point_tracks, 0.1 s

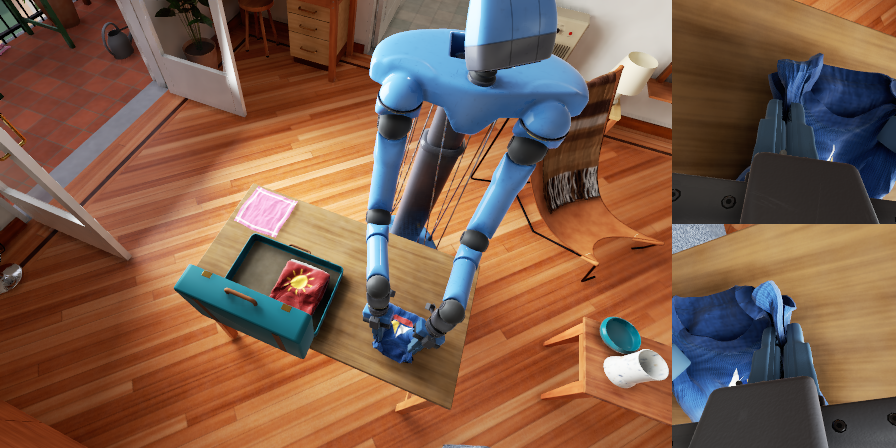R 149 392 1228, 6 85 52, -90 -18 40, 7. L 266 432 1207, -43 71 56, -88 -47 -7, 5. Base. Camera 1310, 4 -53 -85
0: (377.2, 309.5, 1.166)
1: (380.9, 335.2, 1.222)
2: (373.7, 332.9, 1.233)
10: (431.7, 328.9, 1.140)
11: (408.4, 346.0, 1.206)
12: (414.7, 349.2, 1.208)
base: (0.000, 0.000, 0.000)

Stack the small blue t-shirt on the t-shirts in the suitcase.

0: (379.5, 302.5, 1.159)
1: (382.8, 329.8, 1.211)
2: (375.7, 327.7, 1.222)
10: (434.1, 321.2, 1.134)
11: (411.5, 340.7, 1.195)
12: (416.6, 343.2, 1.197)
